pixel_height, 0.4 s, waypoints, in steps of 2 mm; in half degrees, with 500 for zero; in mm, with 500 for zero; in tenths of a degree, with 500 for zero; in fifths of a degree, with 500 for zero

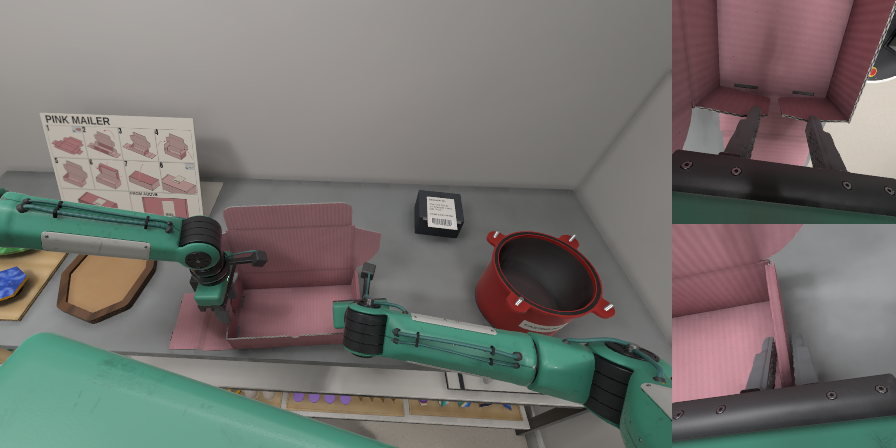R 51 685 349, 0 78 62, 100 -4 4, 17. L -234 645 322, 0 100 -7, 2 -7 -100, 48. Base. Head 16 49. Camera 1522, 0 76 65, 100 0 0

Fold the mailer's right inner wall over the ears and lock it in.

R357302418500500500498 L228306437500500500501 B500500500
